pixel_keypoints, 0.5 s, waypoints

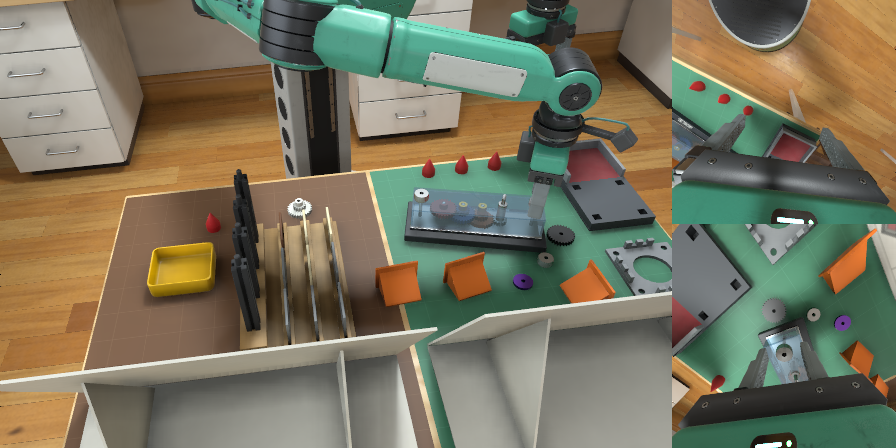R 323 -40 893, 5 73 68, -35 65 -67, 48. L 363 -277 1034, 4 73 68, 90 -32 29, 110. Camera 673, -5 -73 -68

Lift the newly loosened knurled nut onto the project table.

R715368499719458478679466522 L706182500720264500665290500
